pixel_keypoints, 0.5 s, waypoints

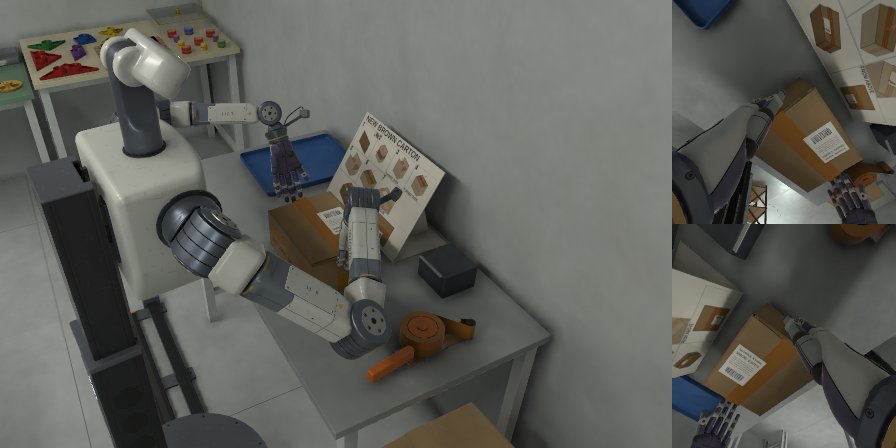R 21 13 1608, -41 -15 90, 27 92 28, 30, tips 56 104 75, 27 144 97, 4 153 102, -18 145 98, -40 123 85. L -97 -114 1779, 47 79 -39, 12 -50 -86, 29, tips 58 -103 74, 27 -141 100, 4 -153 102, -17 -145 98, -40 -123 85. Base. Camera 1154, 0 -80 -59

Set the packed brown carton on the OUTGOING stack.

R521536537499513535503534534t500500500m500500500r500501500l500499501 L454425507472466510471477505t499499500i500497496m500500500r500500499l500500500 B500500500
